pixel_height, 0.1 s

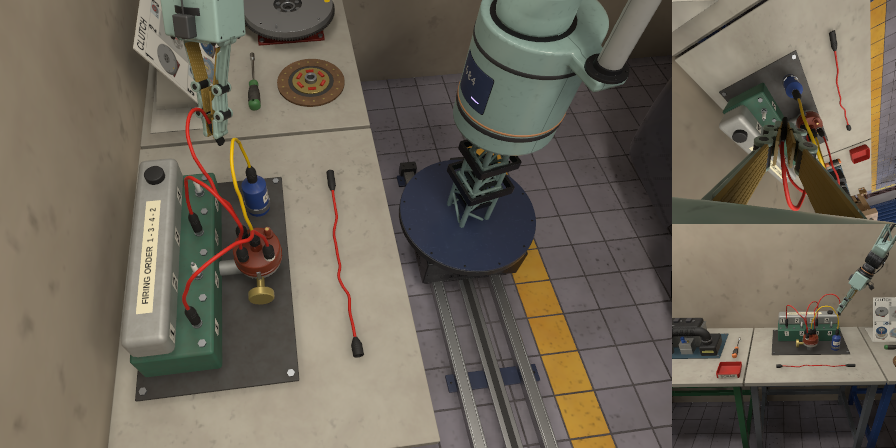R -232 720 696, -3 90 -43, 89 -17 -42, 10. Base. Camera 991, 0 84 54, 100 0 0

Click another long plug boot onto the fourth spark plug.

R194142244500484518490 B500500500
